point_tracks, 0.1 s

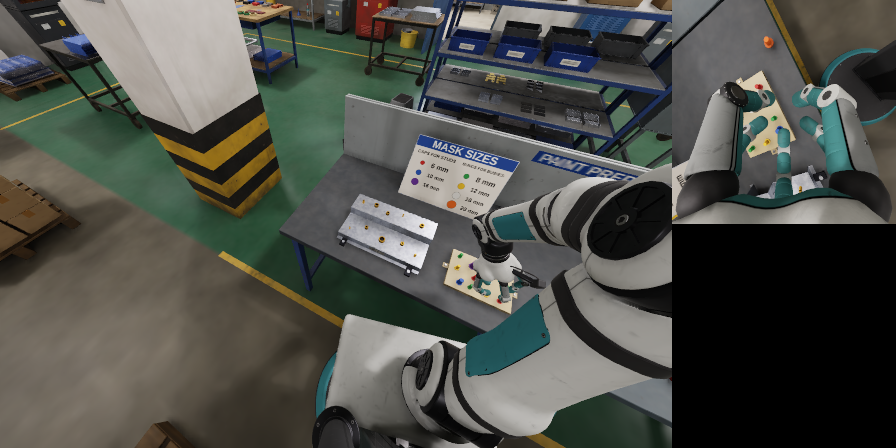R 479 189 664, 42 73 54, -81 4 59, 44, tips 0 -31 146, 28 -9 146, 17 24 146, -18 24 146, -28 -9 146. Base. Camera 866, 0 -59 -81
0: (494.9, 260.9, 0.599)
1: (510.1, 288.1, 0.645)
2: (483.5, 285.2, 0.683)
3: (0.000, -0.031, 0.146)
4: (0.028, -0.009, 0.146)
5: (0.017, 0.024, 0.146)
6: (-0.018, 0.024, 0.146)
7: (-0.028, -0.009, 0.146)
base: (0.000, 0.000, 0.000)

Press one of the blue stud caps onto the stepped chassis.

0: (493.6, 261.8, 0.602)
1: (505.6, 290.2, 0.651)
2: (479.1, 283.7, 0.692)
3: (0.000, -0.031, 0.147)
4: (0.029, -0.009, 0.146)
5: (0.018, 0.025, 0.146)
6: (-0.019, 0.025, 0.146)
7: (-0.030, -0.010, 0.146)
